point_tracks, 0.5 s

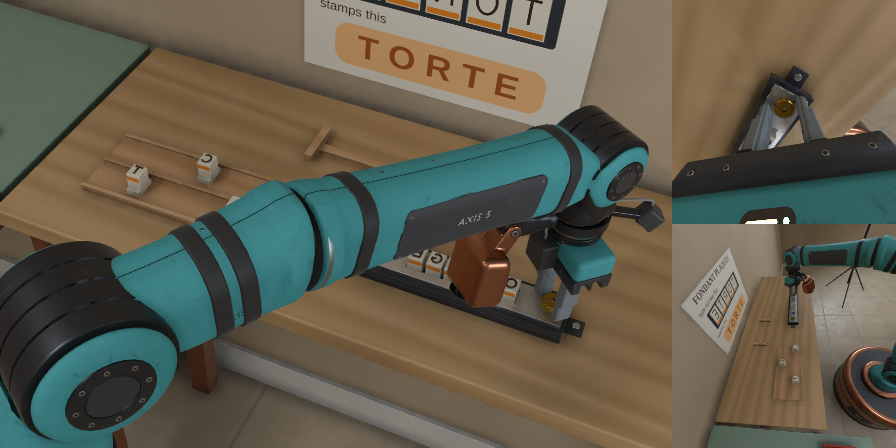R 259 88 1125, -3 70 71, 33 68 -66, 33. Camera 897, 2 -70 -71
0: (572.8, 226.2, 1.040)
1: (541.7, 280.4, 1.142)
2: (562.8, 312.6, 1.108)

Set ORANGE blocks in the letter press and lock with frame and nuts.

0: (572.9, 226.5, 1.040)
1: (547.5, 284.1, 1.139)
2: (556.9, 309.4, 1.112)
